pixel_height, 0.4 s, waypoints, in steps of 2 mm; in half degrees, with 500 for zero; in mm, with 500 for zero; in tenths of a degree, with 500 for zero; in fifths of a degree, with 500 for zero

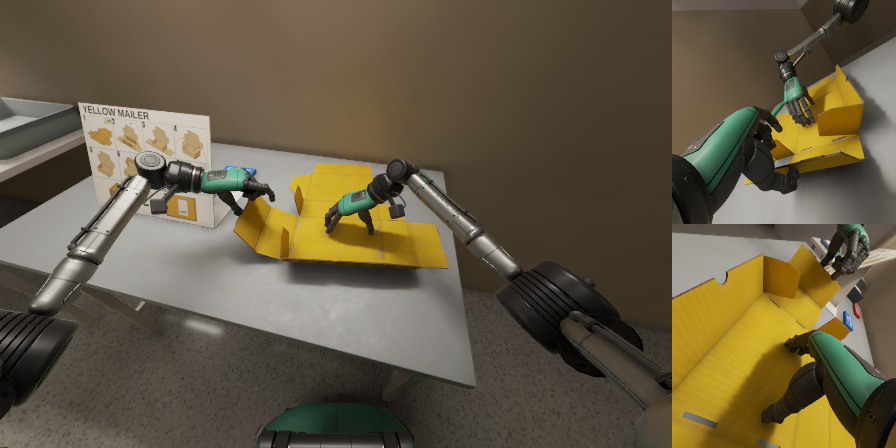R 38 475 424, -4 100 2, -100 -4 8, 96, tips 14 -14 122, 21 106 124, 4 104 126, -13 107 122, -28 104 102. L -194 385 423, 45 89 12, -86 46 -20, 43, tips 15 -7 118, 15 -86 119, 6 -44 74, -10 -40 66, -21 -39 59. Base. Head 0 38. Camera 1270, 0 73 69, 100 0 0

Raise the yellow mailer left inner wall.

R349234388498501496493t501506502i500500500m499485503r500500500 L291193466500500499499t500499500m500500500r500501500l500500500 B500500500
